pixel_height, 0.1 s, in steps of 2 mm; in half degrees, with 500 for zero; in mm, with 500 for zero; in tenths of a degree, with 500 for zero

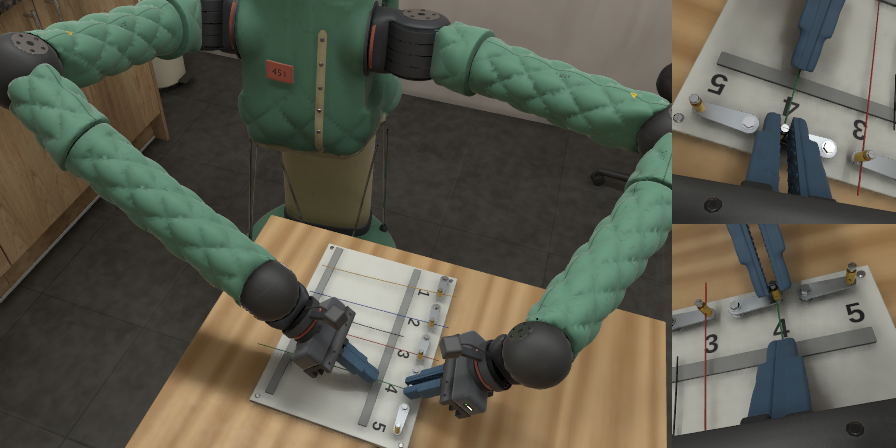R 59 843 504, 72 64 -26, -34 0 -94, 0. L 127 842 480, -69 71 17, 24 0 97, 8. Base. Camera 1679, 1 71 70, 100 -1 0

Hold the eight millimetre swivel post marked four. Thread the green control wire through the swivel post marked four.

R369373417500500500501 L413386419500500500492 B500500500
